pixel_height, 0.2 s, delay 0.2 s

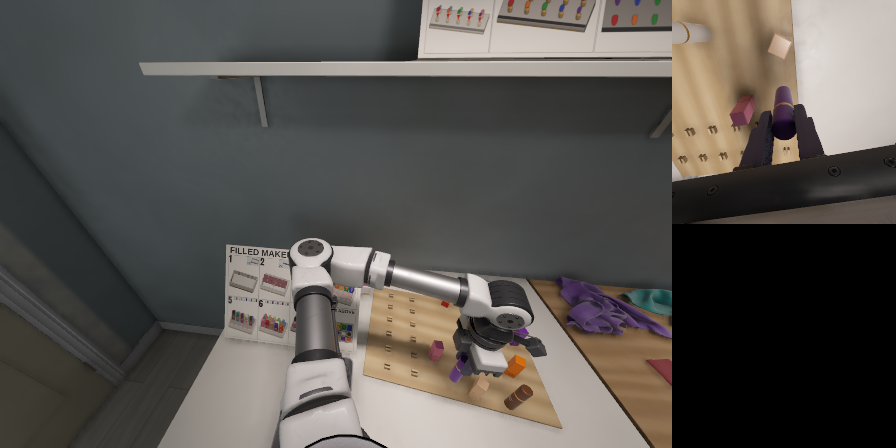R 299 564 243, 0 100 0, -12 0 -99, 22. Base. Camera 711, 0 57 82, 100 0 0

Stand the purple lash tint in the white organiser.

R452325217500500500478 B500500500
